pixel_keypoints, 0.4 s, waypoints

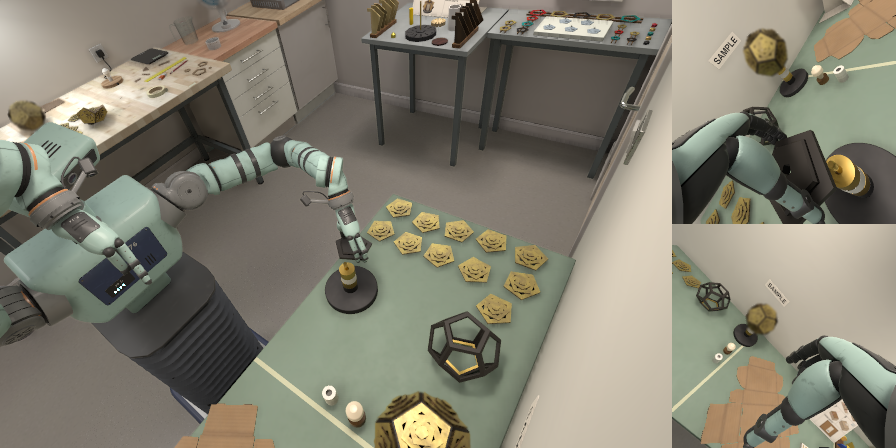R -332 68 598, 16 67 73, 79 35 -50, 61, tips 13 -11 103, 13 89 104, 5 37 62. L 41 60 951, 14 69 71, -43 -60 68, 81, tips 13 11 103, 18 -81 105, 3 -88 105. Base. Camera 927, -16 -67 -73

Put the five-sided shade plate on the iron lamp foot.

R245486500281546502309579498t500500500i501500500m500500500 L495506510499532508514566518t500491503i499509501m501502500 B500500500
